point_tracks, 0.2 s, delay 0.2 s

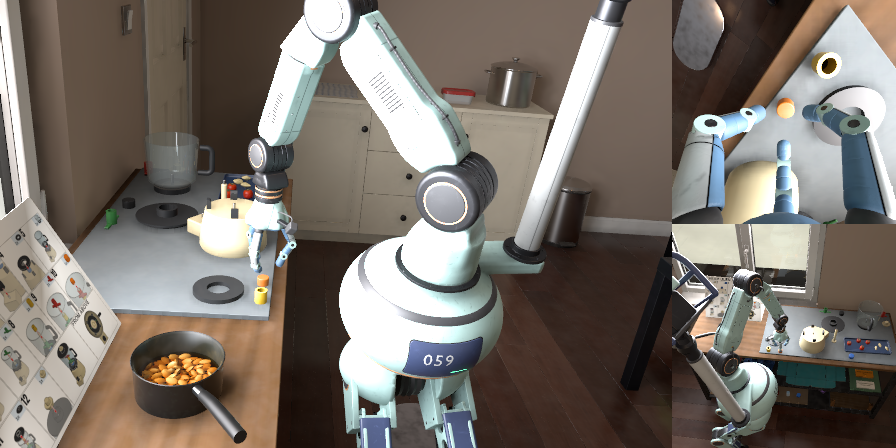R -161 83 1365, -10 92 39, -98 -2 -20, 49, tips 0 -32 147, 28 16 147, -29 16 147. Base. Camera 694, 9 -92 -39
0: (266.7, 210.6, 1.319)
1: (279.2, 259.8, 1.372)
2: (248.5, 259.6, 1.358)
3: (0.000, -0.032, 0.147)
4: (0.028, 0.016, 0.147)
5: (-0.029, 0.016, 0.147)
base: (0.000, 0.000, 0.000)

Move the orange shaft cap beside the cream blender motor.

0: (264.9, 221.4, 1.327)
1: (272.5, 269.8, 1.378)
2: (252.2, 269.7, 1.370)
3: (0.000, -0.020, 0.147)
4: (0.017, 0.010, 0.147)
5: (-0.018, 0.010, 0.147)
